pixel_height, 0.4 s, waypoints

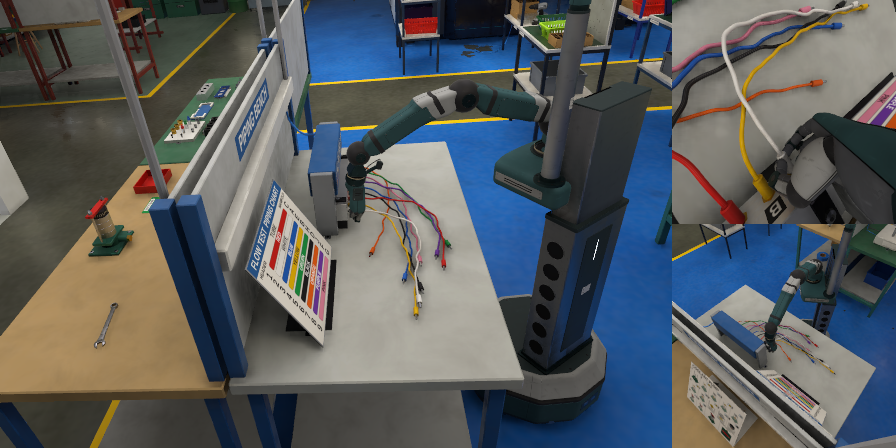R -22 910 1429, -26 78 57, 5 60 -80, 0, tips 19 36 105, 19 59 107, 6 44 63. Base. Camera 964, -5 55 83, 100 9 0

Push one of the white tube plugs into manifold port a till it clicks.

R348211055500501500499t501518489i504482488m500500500
